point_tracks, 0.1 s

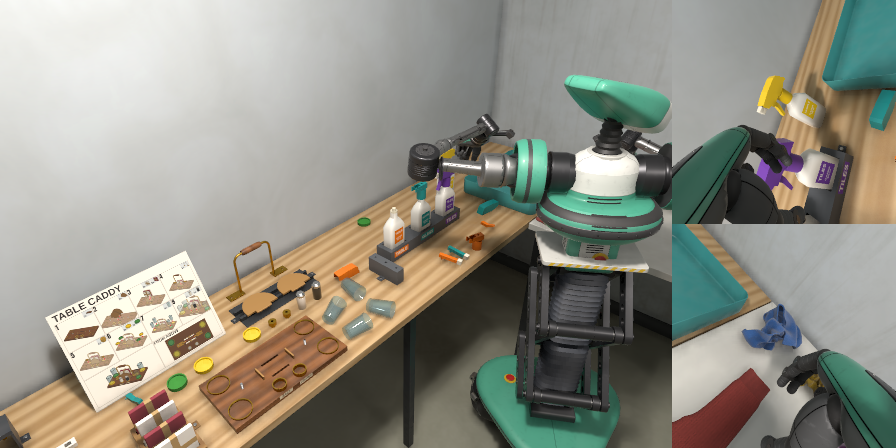R 1100 -194 1872, 7 85 53, 54 -48 69, 55, tips 14 11 124, 23 82 126, 6 82 125, -10 40 66, -21 39 60. L 502 -223 1828, -14 86 49, 9 50 -86, 45, tips 14 -16 124, 24 -77 125, 6 -77 125, -10 -40 66, -21 -39 59. Base. Camera 1100, -7 -85 -52
0: (622.1, 145.2, 1.808)
1: (613.3, 177.6, 1.845)
2: (615.9, 169.8, 1.898)
3: (0.014, 0.011, 0.124)
4: (0.023, 0.082, 0.126)
5: (0.006, 0.082, 0.125)
6: (-0.010, 0.040, 0.066)
7: (-0.021, 0.039, 0.060)
10: (474.5, 135.2, 1.769)
11: (468.4, 168.4, 1.800)
12: (462.9, 161.7, 1.856)
13: (0.014, -0.016, 0.124)
14: (0.024, -0.077, 0.125)
15: (0.006, -0.077, 0.125)
16: (-0.010, -0.040, 0.066)
17: (-0.021, -0.039, 0.059)
base: (0.000, 0.000, 0.000)

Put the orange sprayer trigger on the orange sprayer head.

0: (622.1, 145.2, 1.809)
1: (613.3, 177.6, 1.846)
2: (615.8, 169.8, 1.898)
3: (0.015, 0.011, 0.124)
10: (477.4, 142.1, 1.795)
11: (474.0, 175.0, 1.820)
12: (463.8, 168.9, 1.873)
13: (0.015, -0.017, 0.124)
16: (-0.010, -0.041, 0.066)
